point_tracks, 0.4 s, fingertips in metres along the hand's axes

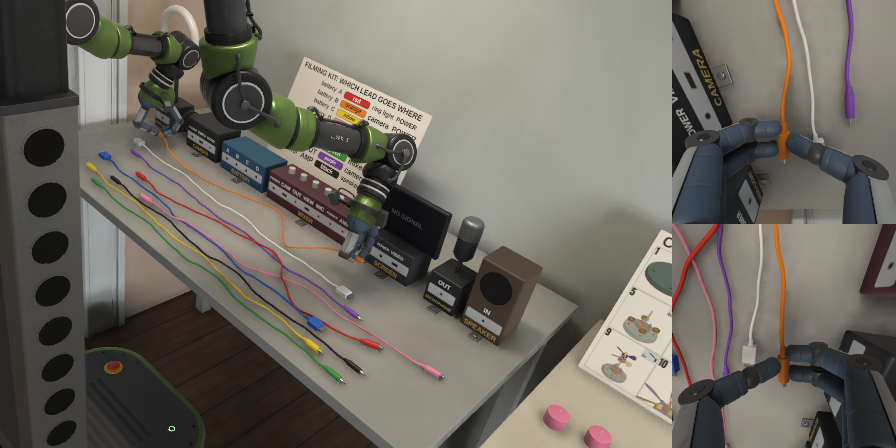R 36 73 1263, -18 84 51, 47 -39 79, 4, tips 0 -12 128, 12 10 130, -12 10 130. L -464 -233 1625, -8 82 56, -88 21 -43, 4, tips 0 10 127, 12 -11 131, -12 -11 131. Base. Camera 742, 18 -85 -50
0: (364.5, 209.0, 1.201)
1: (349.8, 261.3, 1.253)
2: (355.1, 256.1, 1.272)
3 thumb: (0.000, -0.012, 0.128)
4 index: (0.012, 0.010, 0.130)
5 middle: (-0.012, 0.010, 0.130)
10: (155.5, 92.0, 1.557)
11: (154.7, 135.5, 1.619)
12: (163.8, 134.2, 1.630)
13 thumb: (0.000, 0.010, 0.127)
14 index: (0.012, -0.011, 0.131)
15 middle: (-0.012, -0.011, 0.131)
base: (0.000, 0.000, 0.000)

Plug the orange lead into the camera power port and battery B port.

0: (332.7, 183.0, 1.238)
1: (321.2, 234.5, 1.292)
2: (323.1, 229.8, 1.309)
3 thumb: (0.000, -0.001, 0.121)
4 index: (0.012, 0.000, 0.124)
5 middle: (-0.012, 0.000, 0.124)
10: (156.6, 83.9, 1.544)
11: (156.2, 127.9, 1.607)
12: (164.1, 128.0, 1.611)
13 thumb: (0.000, 0.004, 0.124)
14 index: (0.012, -0.004, 0.128)
15 middle: (-0.012, -0.003, 0.127)
